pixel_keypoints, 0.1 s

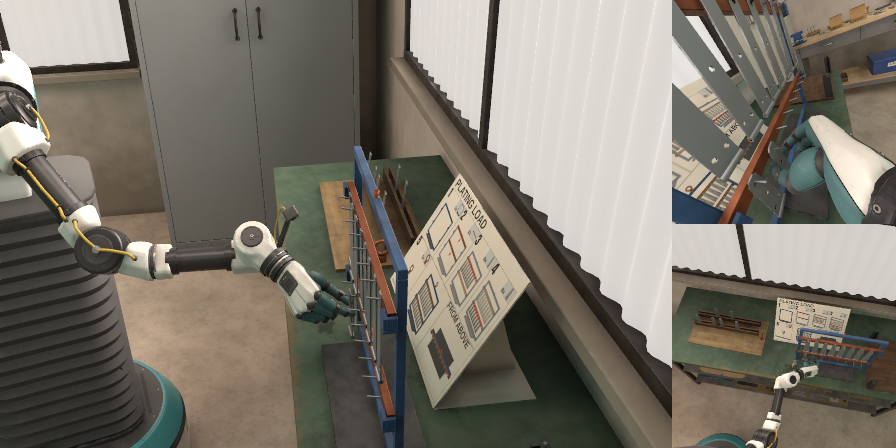R 22 157 1291, 85 41 32, 9 48 -87, 10, tips 14 29 124, 15 64 126, 7 44 68, -10 41 61, -22 40 55. Base. Camera 1681, -3 -87 -49

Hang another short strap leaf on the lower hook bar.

R459586501513617497513626504t500504499i501495498m500500500r500499500l500500500 B500500500
